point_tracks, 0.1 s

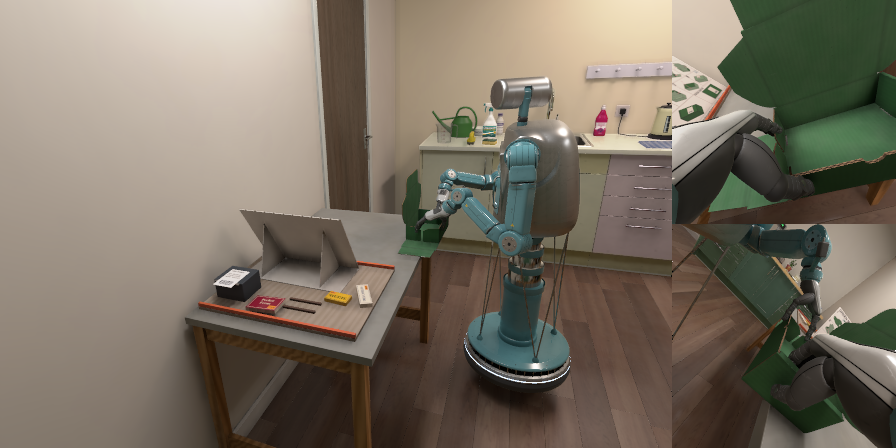R 510 -33 2001, -14 97 19, -45 12 -89, 4, tips 16 39 123, 22 58 125, 4 59 124. L 432 24 1810, 12 75 65, 99 0 -17, 94, tips 23 -7 124, 22 -112 122, 8 -119 123. Base. Camera 771, -6 -93 -37
0: (443.5, 192.1, 1.978)
1: (439.5, 215.9, 2.012)
2: (438.4, 216.4, 1.990)
3: (0.016, 0.039, 0.123)
4: (0.022, 0.058, 0.125)
5: (0.004, 0.059, 0.124)
10: (433.4, 207.4, 1.732)
11: (445.4, 228.3, 1.801)
12: (419.2, 228.4, 1.820)
13: (0.023, -0.007, 0.124)
14: (0.022, -0.112, 0.122)
15: (0.008, -0.119, 0.123)
base: (0.000, 0.000, 0.000)

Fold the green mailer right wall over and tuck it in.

0: (443.6, 192.0, 1.977)
1: (439.4, 216.0, 2.010)
2: (438.5, 216.4, 1.992)
3: (0.017, 0.052, 0.118)
4: (0.021, 0.047, 0.121)
5: (0.005, 0.053, 0.121)
10: (433.5, 207.4, 1.732)
11: (445.7, 228.3, 1.801)
12: (418.9, 228.4, 1.820)
13: (0.024, -0.009, 0.124)
14: (0.019, -0.116, 0.120)
15: (0.008, -0.129, 0.119)
